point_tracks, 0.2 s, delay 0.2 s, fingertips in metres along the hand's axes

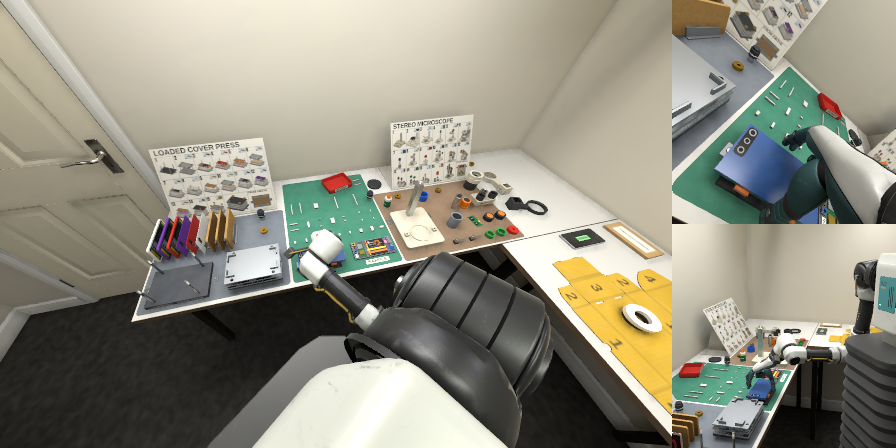R -57 106 804, 3 64 77, -23 -75 63, 93, tips 15 -7 124, 23 101 126, 6 101 125, -10 40 66, -22 39 59. Base. Head -47 49. Camera 1505, 1 -65 -76
0: (316.1, 232.4, 0.712)
1: (322.2, 266.3, 0.769)
2: (316.4, 240.2, 0.840)
3 thumb: (0.015, -0.007, 0.124)
4 index: (0.023, 0.101, 0.126)
5 middle: (0.006, 0.101, 0.125)
6 ring: (-0.010, 0.040, 0.066)
7 little: (-0.022, 0.039, 0.059)
base: (0.000, 0.000, 0.000)
head: (-0.812, 0.850)

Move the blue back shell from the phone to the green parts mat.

0: (316.4, 233.4, 0.716)
1: (322.5, 267.0, 0.773)
2: (316.7, 240.9, 0.844)
4 index: (0.024, 0.101, 0.125)
5 middle: (0.006, 0.100, 0.125)
7 little: (-0.021, 0.040, 0.059)
